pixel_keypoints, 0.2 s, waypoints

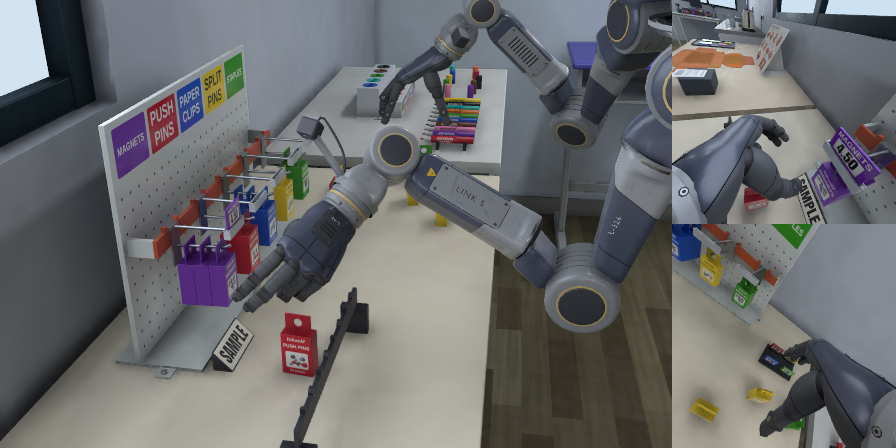R 153 -202 1459, 3 92 40, -97 -6 22, 96, tips 15 -12 123, 21 106 124, 4 106 125, -13 107 122, -28 104 102. L -101 76 963, -66 62 43, 21 -39 90, 59, tips 15 -10 125, 24 -83 125, 6 -84 126, -10 -41 66, -22 -39 59. Base. Camera 1388, -3 -92 -40

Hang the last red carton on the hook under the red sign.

R579248502608343502548340502t500500500 L482503495431568497410608502t500500500i500500500m500500500r500500500l500500500 B500499500
